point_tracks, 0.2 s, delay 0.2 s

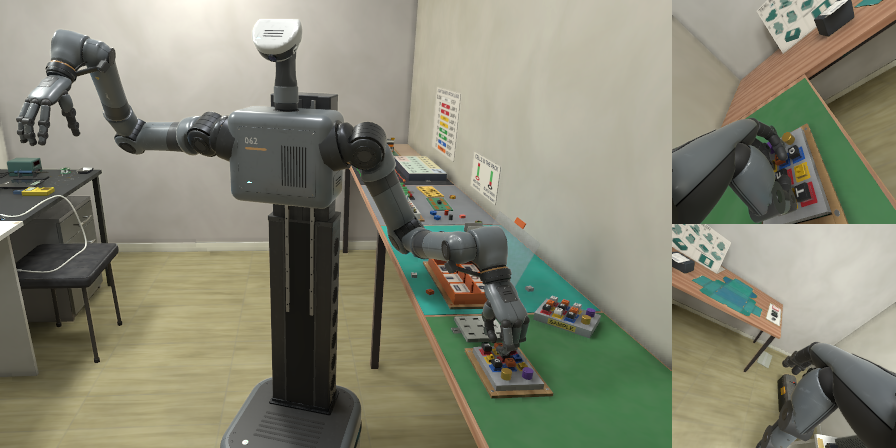R -651 -208 1158, -2 94 34, -25 32 -91, 96, tips 17 -13 122, 29 106 123, 6 107 125, -18 107 121. L 344 261 1052, -1 93 36, -31 -34 89, 10, tips 17 -28 108, 26 -65 110, 6 -44 75, -13 -40 67. Base. Camera 644, 2 -94 -34
0: (47.3, 80.7, 1.118)
1: (74.3, 130.3, 1.211)
2: (36.4, 138.1, 1.105)
3: (0.017, -0.013, 0.122)
4: (0.029, 0.106, 0.123)
5: (0.006, 0.107, 0.125)
6: (-0.018, 0.107, 0.121)
10: (504.4, 296.1, 1.009)
11: (492.8, 342.1, 1.066)
12: (501.1, 349.9, 1.039)
13: (0.017, -0.028, 0.108)
14: (0.026, -0.065, 0.110)
15: (0.006, -0.044, 0.075)
16: (-0.013, -0.040, 0.067)
base: (0.000, 0.000, 0.000)

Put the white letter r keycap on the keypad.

0: (46.7, 78.5, 1.115)
1: (73.7, 128.4, 1.208)
2: (35.7, 136.0, 1.102)
10: (505.4, 294.7, 1.008)
11: (493.7, 340.8, 1.064)
12: (501.9, 348.4, 1.038)
13: (0.017, -0.029, 0.108)
14: (0.026, -0.064, 0.109)
16: (-0.013, -0.040, 0.066)
